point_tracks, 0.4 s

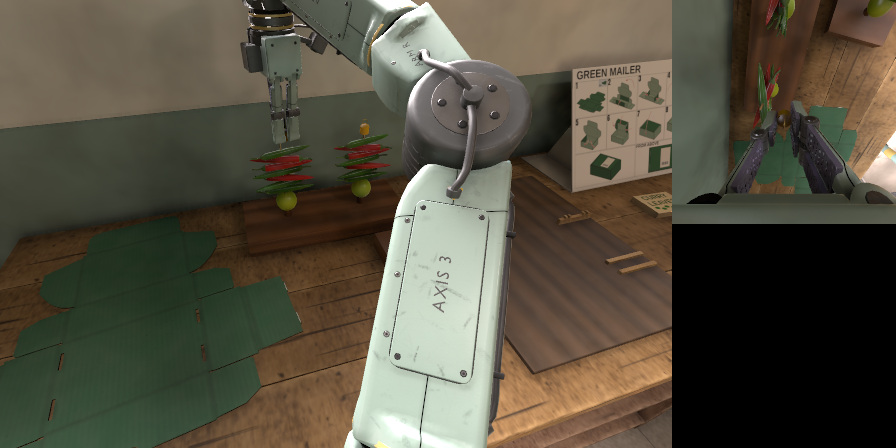R -92 -166 572, 0 77 64, 48 56 -68, 16. Base. Camera 1357, 0 -76 -65
0: (273.9, 51.4, 0.496)
1: (278.1, 123.9, 0.585)
2: (285.7, 131.4, 0.560)
base: (0.000, 0.000, 0.000)

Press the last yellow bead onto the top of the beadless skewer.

0: (258.7, 50.7, 0.515)
1: (265.7, 121.1, 0.603)
2: (271.6, 127.4, 0.582)
